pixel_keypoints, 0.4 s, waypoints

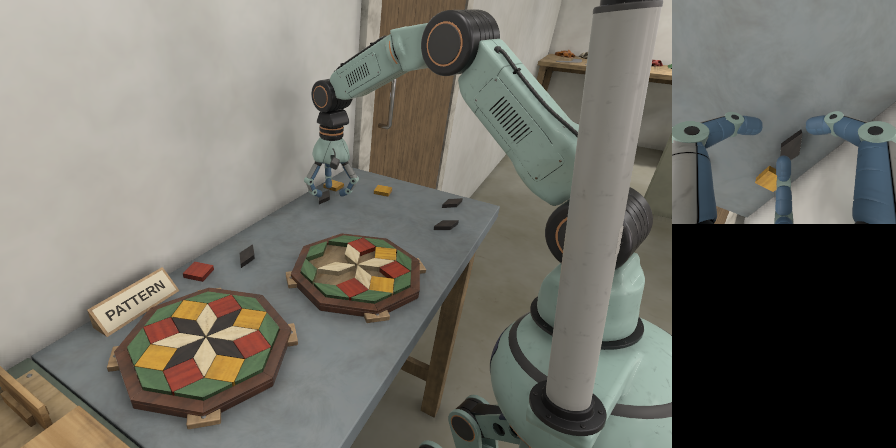R -16 -84 1122, -3 87 49, -92 -22 34, 53, tips 0 -34 135, 30 17 135, -30 17 135. Base. Camera 525, 3 -87 -49

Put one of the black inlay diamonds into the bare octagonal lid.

R488389553499454553475447548t500500500i500500500m500500500 B500500500
